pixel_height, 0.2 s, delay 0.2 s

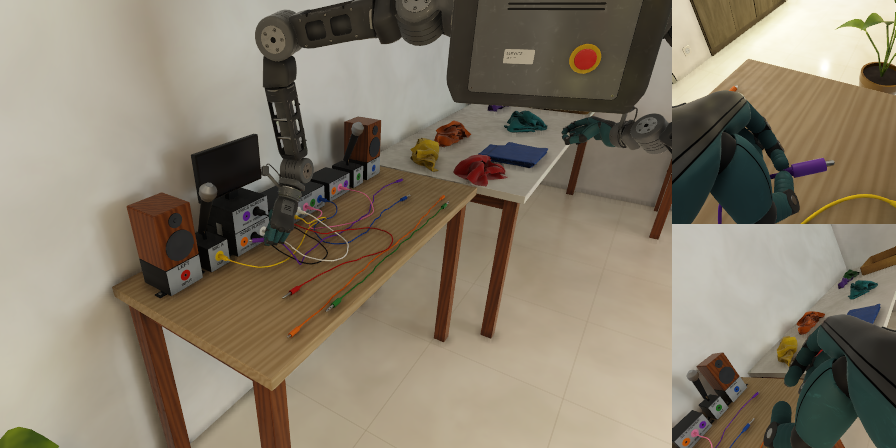R 607 357 1193, -81 44 40, 37 -15 92, 9, tips 18 30 106, 18 64 108, 7 43 75, -10 40 66. L -200 619 1084, -46 89 4, -16 -12 98, 0, tips 17 -36 107, 19 -53 108, 6 -44 67, -10 -41 60. Base. Camera 726, 0 46 89, 100 1 0

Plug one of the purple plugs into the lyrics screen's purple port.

R560136369500500500501t500500500i499500500m500500500r500500500 L267223136507551503500t501498498i500503498m500500500r500499500 B500500500
